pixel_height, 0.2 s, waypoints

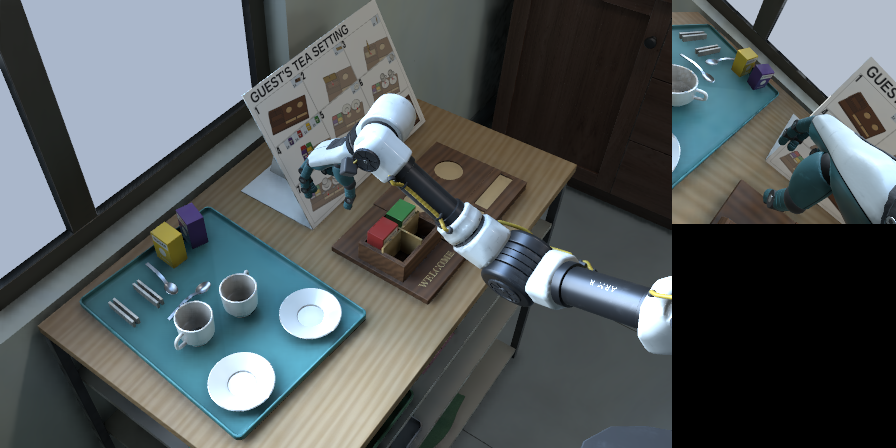R -26 929 953, -1 100 -2, -88 0 48, 61, tips 15 9 125, 24 85 126, 6 85 125, -10 40 63, -21 39 57. Base. Camera 1061, -1 72 69, 100 1 0

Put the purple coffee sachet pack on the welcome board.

R299200133502538499499t500500500i500501500m500500500r500500501l500500502 B500500500
